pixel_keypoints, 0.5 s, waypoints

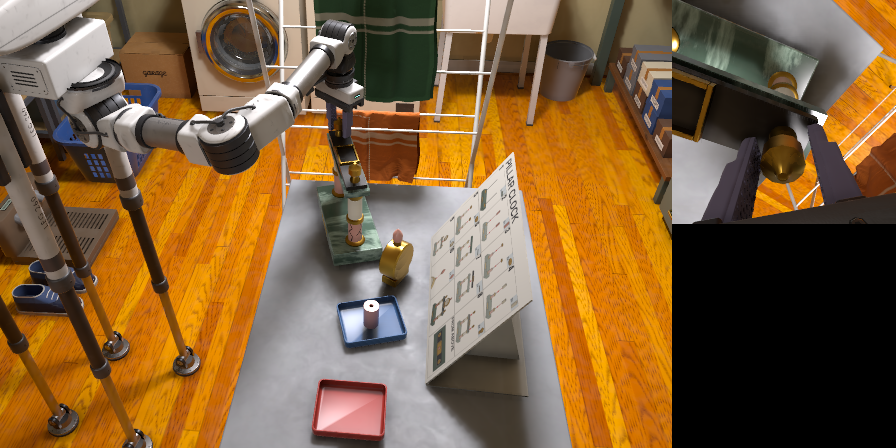R 9 -225 1436, 2 75 66, -71 -46 54, 37. Camera 1005, -2 -75 -66

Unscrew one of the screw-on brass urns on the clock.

R502286500499365496505346504
